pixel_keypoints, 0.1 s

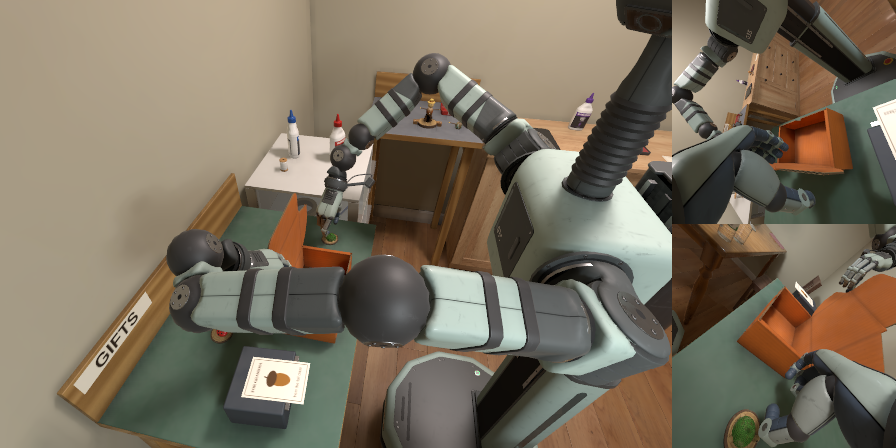R -13 16 944, -1 75 66, -44 59 -68, 24, tips 13 14 91, 14 65 91, 5 37 62, -9 34 55. L -132 119 626, -18 58 79, -82 36 -45, 57, tips 13 -5 105, 18 -74 105, 4 -74 105, -10 -75 102. Base. Camera 714, 1 -75 -67

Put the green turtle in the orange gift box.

R492455537496496537489512532t499496499i500504500m500500500r500500500 L429545500407608498448579502t500501500i500499500m500500500r500500500 B500500500
